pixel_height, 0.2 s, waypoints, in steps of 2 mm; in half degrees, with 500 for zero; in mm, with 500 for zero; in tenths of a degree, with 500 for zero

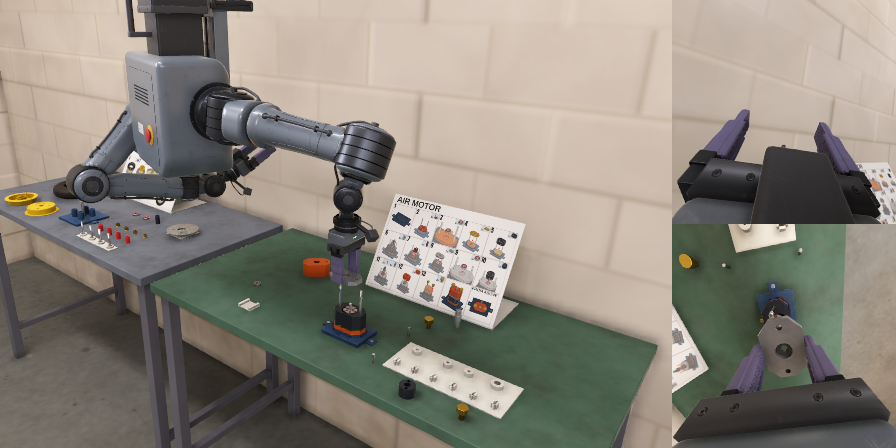R 36 614 1288, 0 100 0, -61 0 -79, 55. L -223 394 1771, 73 -51 45, 52 0 -85, 94. Base. Camera 1640, 1 35 94, 100 -2 0

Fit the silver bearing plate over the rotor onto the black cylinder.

R350276508500501499490 L263144623500500500500 B500500500
